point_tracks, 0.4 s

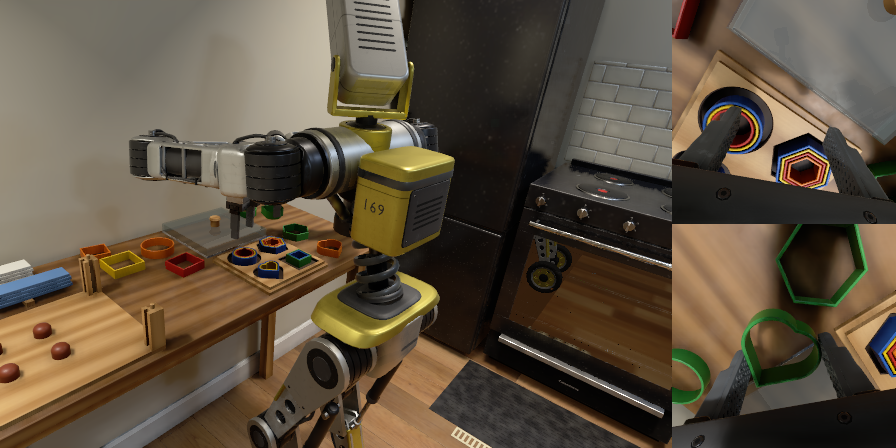R -196 -46 1366, -11 91 39, 47 39 -79, 62. L -255 12 1211, -13 91 40, 27 -36 89, 76. Base. Camera 588, 10 -91 -39
0: (273.4, 170.7, 1.319)
1: (266.8, 203.3, 1.398)
2: (276.3, 213.1, 1.334)
10: (243.6, 186.0, 1.163)
11: (249.4, 221.0, 1.254)
12: (233.3, 234.0, 1.168)
base: (0.000, 0.000, 0.000)

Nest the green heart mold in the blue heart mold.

0: (273.8, 174.2, 1.265)
1: (261.2, 209.6, 1.328)
2: (282.4, 216.7, 1.296)
10: (207.3, 185.7, 1.133)
11: (216.1, 222.0, 1.222)
12: (193.3, 233.2, 1.144)
